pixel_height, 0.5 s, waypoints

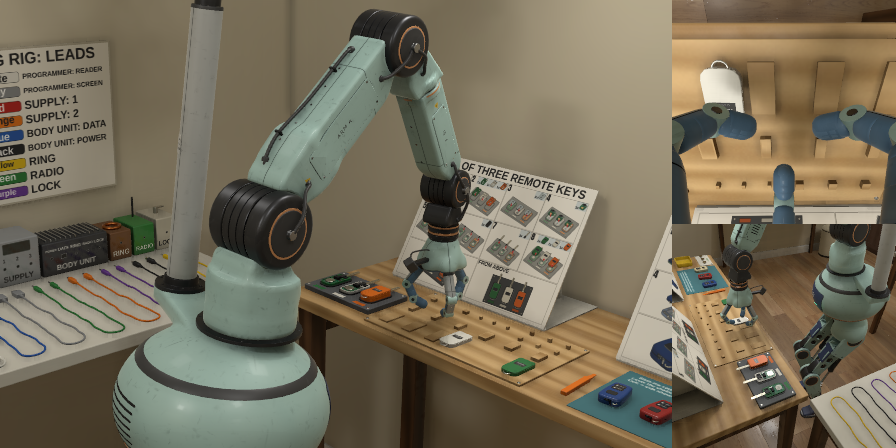R 215 726 1768, 0 100 1, -22 -1 98, 47, tips 0 -31 133, 27 16 133, -27 16 132. Base. Camera 770, 0 30 95, 100 -2 0

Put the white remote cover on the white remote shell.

R468333025499500500499t500500500i501500500m500500500 B500500500
